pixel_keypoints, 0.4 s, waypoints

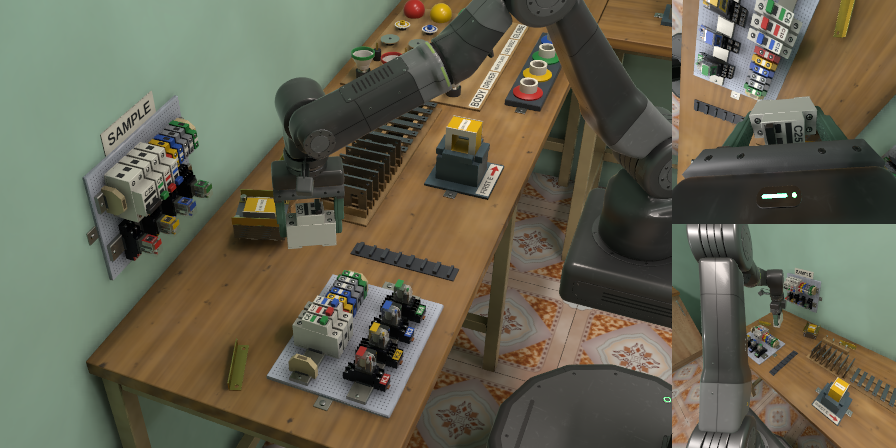R -41 4 1425, 3 78 63, -100 8 -5, 80. Base. Camera 1058, -3 -78 -63

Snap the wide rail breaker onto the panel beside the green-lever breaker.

R464519415496621407442599432 B500500500
